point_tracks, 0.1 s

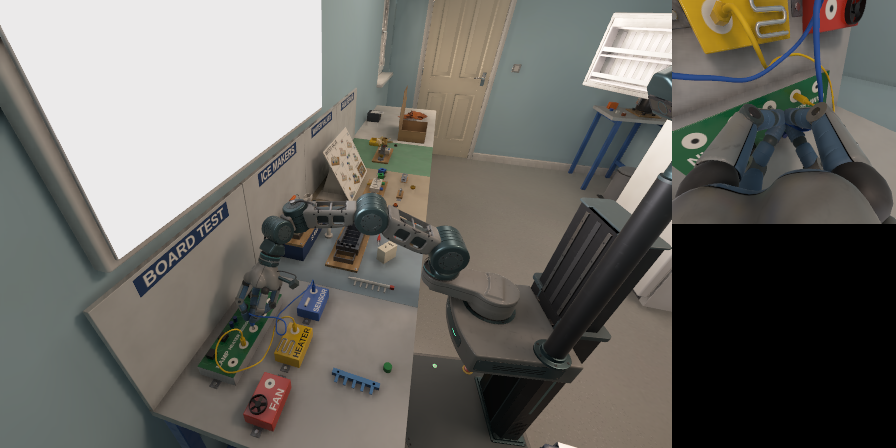R -239 265 890, -29 95 8, -87 -23 -43, 4, tips 0 -7 156, 10 0 156, 0 16 157, -10 0 156. Base. Camera 824, 2 -82 -57
0: (263.4, 275.6, 0.881)
1: (256.4, 315.0, 0.895)
2: (248.2, 314.2, 0.885)
3: (0.000, -0.007, 0.156)
4: (0.010, 0.000, 0.156)
5: (0.000, 0.016, 0.157)
6: (-0.010, 0.000, 0.156)
base: (0.000, 0.000, 0.000)

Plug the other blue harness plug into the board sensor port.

0: (263.9, 277.3, 0.884)
1: (255.6, 316.5, 0.897)
2: (248.8, 315.8, 0.888)
3: (0.000, 0.026, 0.128)
4: (-0.036, 0.000, 0.110)
5: (0.000, -0.034, 0.110)
6: (0.034, 0.000, 0.112)
